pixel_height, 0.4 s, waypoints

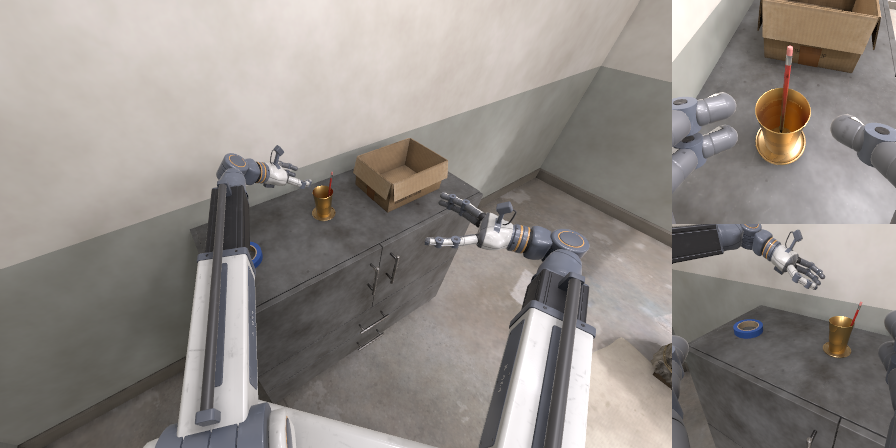R 242 458 477, -90 7 44, 44 -5 90, 126, tips 0 -75 146, 12 74 147, -12 74 147. L -111 536 758, 64 50 59, 68 -1 -73, 60, tips 0 39 137, 12 -38 138, -12 -38 138. Camera 752, 0 70 71, 100 0 0

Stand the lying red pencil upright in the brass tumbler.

done
